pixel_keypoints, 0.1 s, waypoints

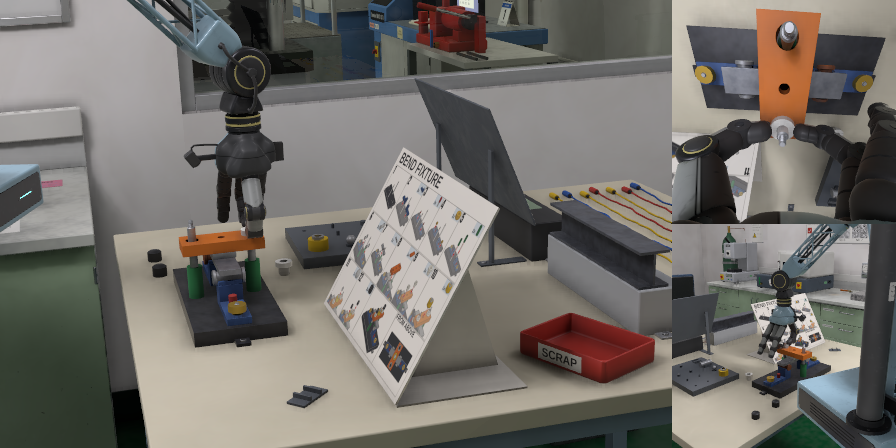R -148 13 1844, 4 96 27, -24 -25 94, 26, tips 0 -27 157, 30 112 167, 0 22 159, -30 112 167. Base. Camera 642, -4 -96 -27

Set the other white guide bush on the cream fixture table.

R408398498415504503412497494t500508498i500489507m500490496r500489507 B500500500
